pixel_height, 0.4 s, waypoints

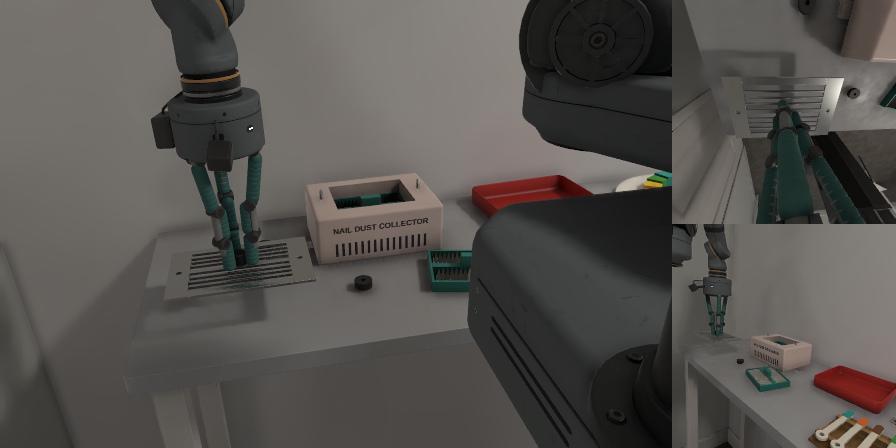R -139 336 609, 1 100 0, 59 -1 81, 17. Camera 417, -2 44 90, 100 5 0

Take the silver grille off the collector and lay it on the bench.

R243292023500499501494
